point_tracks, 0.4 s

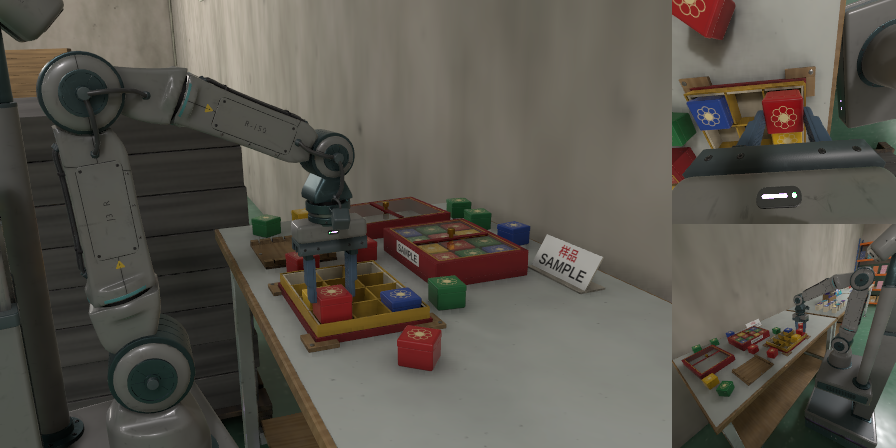R -7 109 1017, 4 96 27, -95 12 -29, 53. Base. Camera 453, -3 -96 -27
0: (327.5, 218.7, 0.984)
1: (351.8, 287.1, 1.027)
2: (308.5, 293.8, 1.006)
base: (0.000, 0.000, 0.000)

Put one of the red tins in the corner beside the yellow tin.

0: (328.0, 233.9, 0.991)
1: (350.5, 301.4, 1.033)
2: (310.9, 307.9, 1.014)
